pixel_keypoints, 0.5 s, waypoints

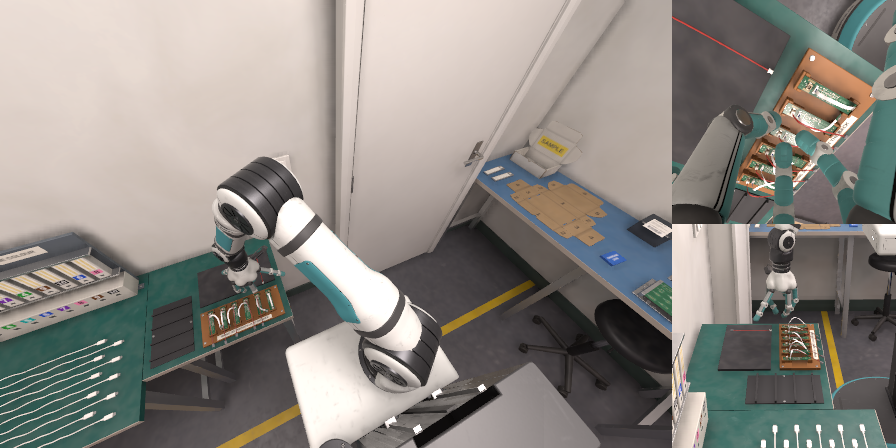R -317 225 888, 0 63 78, -2 78 -63, 23, tips 0 -18 147, 113 -36 129, 12 16 147, -12 16 147, -113 -37 129. Base. Camera 1731, 0 -63 -77

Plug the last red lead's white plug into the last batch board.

R409558521422579509414584528t500501499i500499500m498498499r502498499l500500499
